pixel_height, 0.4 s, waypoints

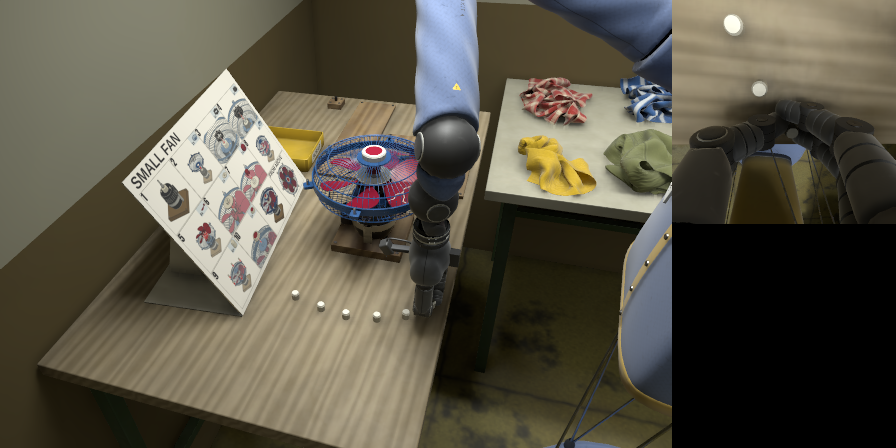R 135 771 722, 3 99 10, 30 -10 95, 0, tips 0 -6 174, 15 1 174, -15 19 178. Base. Camera 782, -3 62 78, 100 4 0

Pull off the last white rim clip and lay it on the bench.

R426303011t500504499i500498499m500493498 B500500500
